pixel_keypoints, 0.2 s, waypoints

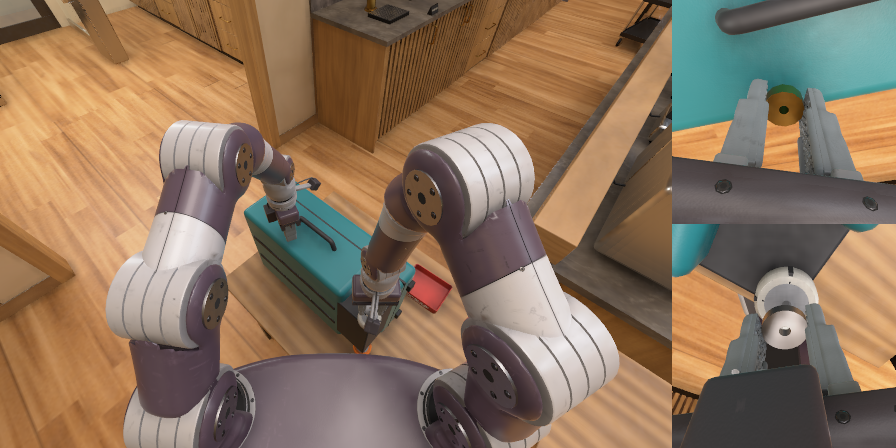R 81 194 711, 0 60 80, 100 1 0, 33. L -126 20 821, 0 60 80, 40 73 -55, 26. Base. Camera 1040, 0 -60 -80

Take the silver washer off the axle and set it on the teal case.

R529568510516604508535604508 L446466499453513508452505491 B500500500
